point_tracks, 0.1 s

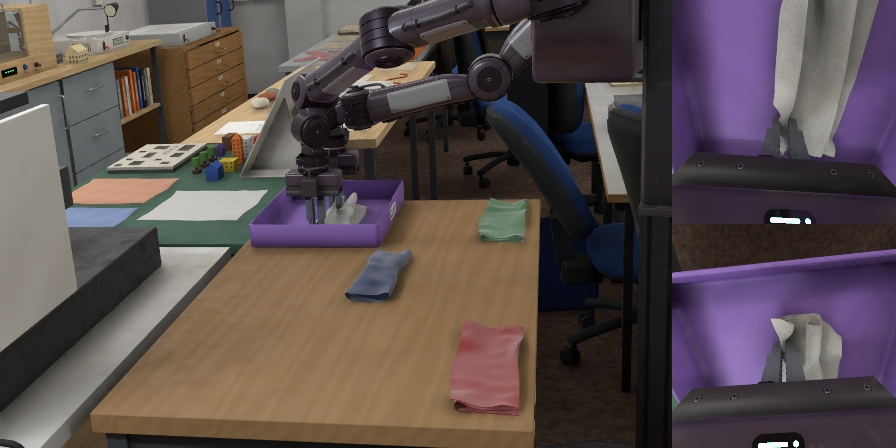R -1 -45 2222, 6 96 29, 98 0 -22, 5. L -40 6 2058, 6 95 29, 98 1 -22, 8. Base. Camera 618, -7 -95 -29
0: (331.5, 151.1, 2.188)
1: (329.4, 203.1, 2.225)
2: (340.1, 203.1, 2.219)
10: (312.4, 170.3, 2.023)
11: (322.7, 226.0, 2.055)
12: (309.5, 225.9, 2.061)
base: (0.000, 0.000, 0.000)

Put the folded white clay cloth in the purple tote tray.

0: (329.8, 151.6, 2.189)
1: (323.0, 203.4, 2.229)
2: (342.8, 203.5, 2.219)
10: (310.9, 170.8, 2.024)
11: (324.5, 226.6, 2.055)
12: (304.2, 226.3, 2.064)
